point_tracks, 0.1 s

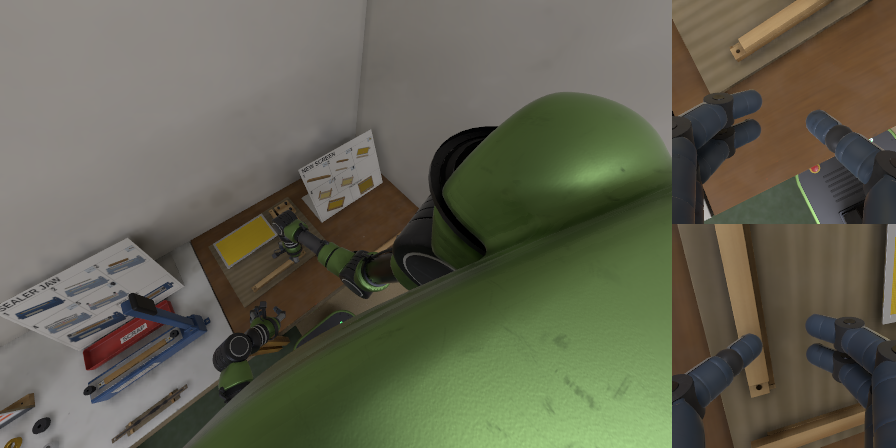R -212 129 991, -33 34 88, -59 -80 9, 30, tips 0 -24 146, 12 23 146, -12 23 146. L -244 311 809, -21 -9 97, 98 1 21, 31, tips 0 24 146, 12 -24 147, -12 -24 147. Base. Head -37 62. Camera 1813, -1 -46 -89
0: (291.3, 245.4, 0.885)
1: (290.4, 256.9, 0.989)
2: (283.9, 247.6, 0.993)
3: (0.000, -0.024, 0.146)
4: (0.012, 0.023, 0.146)
5: (-0.012, 0.023, 0.146)
10: (264.2, 327.2, 0.692)
11: (274.8, 308.7, 0.815)
12: (260.2, 309.6, 0.804)
13: (0.000, 0.024, 0.146)
14: (0.012, -0.024, 0.147)
15: (-0.012, -0.024, 0.147)
base: (0.000, 0.000, 0.000)
head: (-0.644, 1.081)

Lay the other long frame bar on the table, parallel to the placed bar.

0: (282.6, 248.8, 0.883)
1: (283.7, 265.0, 0.974)
2: (277.3, 256.1, 0.987)
3: (0.000, -0.025, 0.146)
10: (264.3, 327.2, 0.692)
11: (274.8, 308.7, 0.815)
12: (260.2, 309.6, 0.804)
13: (0.000, 0.024, 0.145)
14: (0.012, -0.023, 0.146)
15: (-0.012, -0.023, 0.146)
